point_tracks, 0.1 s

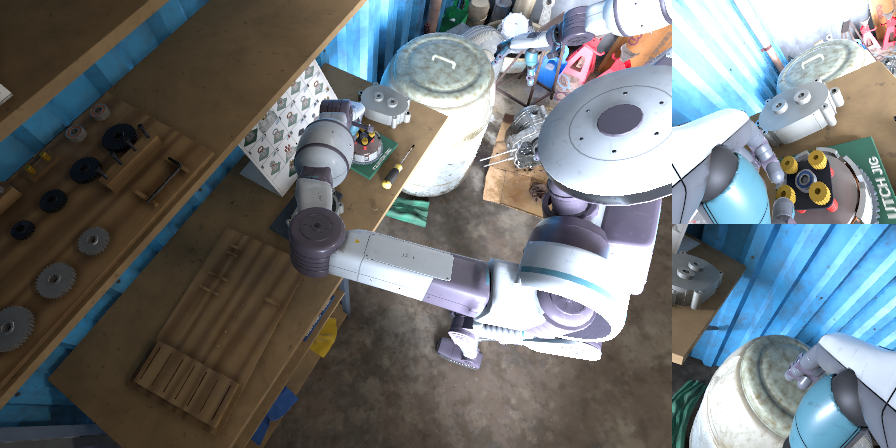R 613 -531 1368, 6 43 90, -68 -64 35, 119, tips 21 -14 152, 30 130 154, 6 130 155. L 63 -307 1348, 5 43 90, -26 88 -41, 9, tips 24 -38 133, 26 -79 135, 9 -55 92. Base. Camera 1185, -5 -43 -90
0: (525.4, 39.9, 1.260)
1: (529.5, 79.7, 1.344)
2: (495.8, 59.4, 1.393)
3: (0.021, -0.014, 0.152)
4: (0.030, 0.130, 0.154)
5: (0.006, 0.130, 0.155)
10: (353.2, 108.5, 1.240)
11: (352.5, 136.3, 1.342)
12: (354.6, 129.7, 1.354)
13: (0.024, -0.038, 0.133)
14: (0.026, -0.079, 0.135)
15: (0.009, -0.055, 0.092)
base: (0.000, 0.000, 0.000)

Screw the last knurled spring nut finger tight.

0: (525.3, 39.9, 1.260)
1: (529.5, 79.7, 1.344)
2: (495.7, 59.4, 1.393)
10: (353.2, 108.7, 1.239)
11: (353.5, 136.5, 1.341)
12: (353.6, 129.7, 1.353)
14: (0.027, -0.079, 0.135)
